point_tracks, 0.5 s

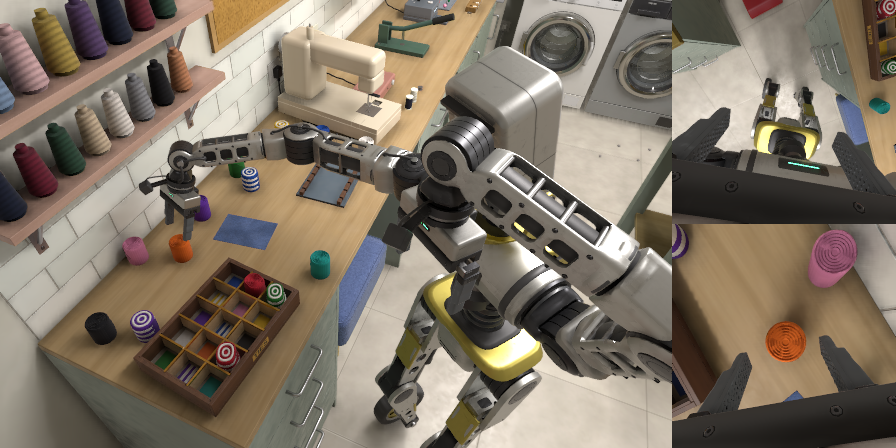R -415 10 1231, -22 83 52, -72 -50 49, 73. L 128 69 653, -1 70 71, -48 -63 61, 110. Base. Camera 993, 1 -70 -71
0: (179.4, 187.1, 1.169)
1: (187.2, 235.7, 1.208)
2: (167.5, 218.0, 1.254)
10: (441.9, 210.1, 0.568)
11: (400.5, 241.9, 0.693)
12: (456.8, 306.7, 0.613)
base: (0.000, 0.000, 0.000)

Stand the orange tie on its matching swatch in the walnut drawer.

0: (180.2, 203.0, 1.199)
1: (187.9, 249.9, 1.238)
2: (168.6, 232.1, 1.283)
10: (441.8, 209.9, 0.568)
11: (400.4, 241.7, 0.693)
12: (456.7, 306.4, 0.613)
